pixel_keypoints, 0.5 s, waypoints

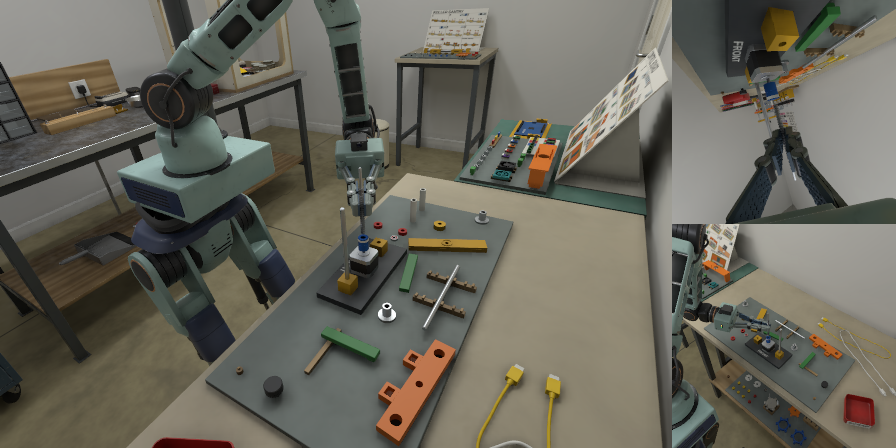R 44 -34 640, -3 64 -77, 100 -5 -7, 6. Base. Camera 475, -7 -84 -53

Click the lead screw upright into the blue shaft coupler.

R523416503519472503530471504 B500500500
